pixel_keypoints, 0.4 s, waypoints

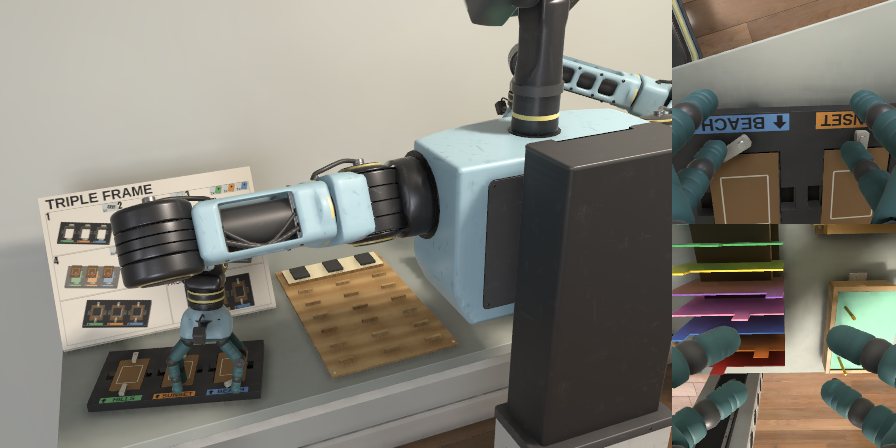R 370 -108 1327, 5 90 43, 95 -18 27, 45, tips 19 -30 115, 19 30 115, -19 30 115, -19 -30 115. L -214 262 1097, -2 98 21, -100 -1 -4, 78, tips 19 47 131, 19 -47 131, -19 -47 131, -19 47 131. Base. Camera 726, -5 -90 -42

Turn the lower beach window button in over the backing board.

R684334500666423500694416500i500499500m500500500r500500500 L367625513341724513397724513i500500500m500499501r500500500 B500500500
